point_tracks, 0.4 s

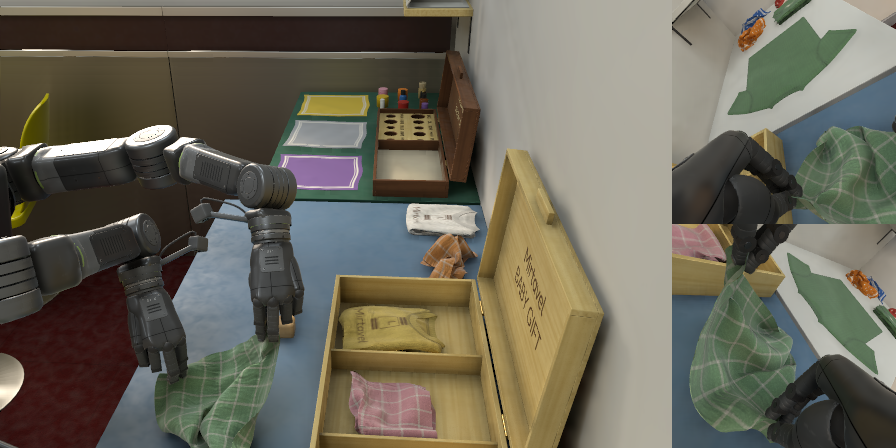R -258 236 1045, 1 89 46, 47 40 -79, 0, tips 15 37 126, 25 50 126, 7 51 127, -10 43 56, -22 42 51. L -104 166 1001, 1 89 47, -14 -46 88, 0, tips 15 -46 124, 25 -48 125, 6 -51 125, -10 -43 56, -22 -42 51. Base. Camera 1561, -1 -88 -47
0: (163.5, 308.6, 0.989)
1: (171.9, 367.1, 1.053)
2: (175.3, 374.4, 1.037)
3: (0.015, 0.037, 0.126)
4: (0.025, 0.050, 0.126)
5: (0.007, 0.051, 0.127)
6: (-0.010, 0.043, 0.056)
7: (-0.022, 0.042, 0.051)
10: (262.2, 264.1, 0.946)
11: (266.8, 327.3, 1.010)
12: (267.4, 335.2, 0.993)
13: (0.015, -0.046, 0.124)
14: (0.025, -0.048, 0.125)
15: (0.006, -0.051, 0.125)
16: (-0.010, -0.043, 0.056)
17: (-0.022, -0.042, 0.051)
base: (0.000, 0.000, 0.000)

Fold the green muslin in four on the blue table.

0: (147.8, 289.3, 0.960)
1: (159.5, 351.2, 1.023)
2: (162.9, 358.2, 1.007)
3: (0.019, 0.074, 0.107)
4: (0.018, 0.033, 0.117)
5: (0.005, 0.032, 0.116)
7: (-0.021, 0.041, 0.051)
10: (265.0, 246.1, 0.950)
11: (264.5, 311.4, 1.012)
12: (265.6, 318.9, 0.994)
13: (0.020, -0.076, 0.107)
14: (0.018, -0.034, 0.118)
15: (0.005, -0.036, 0.116)
16: (-0.011, -0.043, 0.056)
17: (-0.021, -0.041, 0.051)
